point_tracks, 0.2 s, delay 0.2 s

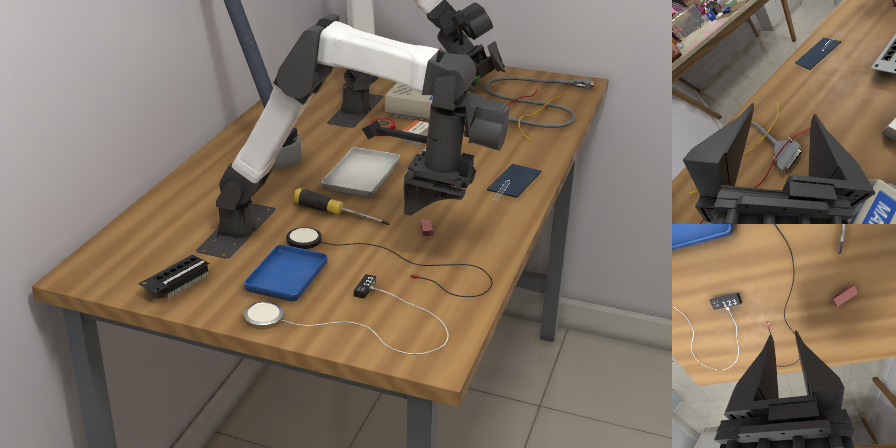R 128 -33 1679, -5 84 55, 38 -49 78, 28. L 333 -322 2184, 44 74 -50, -83 55 8, 75. Camera 929, -2 -87 -50
0: (416.9, 141.2, 1.614)
1: (405.8, 210.4, 1.660)
2: (414.9, 196.8, 1.698)
10: (458.4, 41.6, 2.244)
11: (467.8, 89.0, 2.188)
12: (504.1, 64.8, 2.180)

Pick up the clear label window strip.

0: (434.9, 140.0, 1.640)
1: (418.8, 204.8, 1.697)
2: (433.1, 192.0, 1.729)
